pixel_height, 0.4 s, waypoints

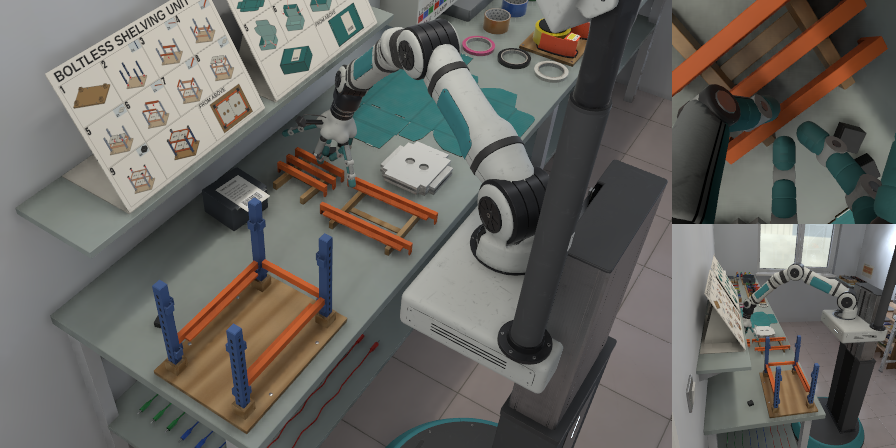R -15 1355 1643, -26 96 5, 60 12 79, 21, tips 0 -19 146, 112 -36 130, 11 15 147, -11 15 147, -113 -36 129. Base. Camera 1417, 1 70 72, 100 -1 0

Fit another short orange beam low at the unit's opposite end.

R325161041501500501499t500500500i500500500m500501500r500500499l500500500 B500500500
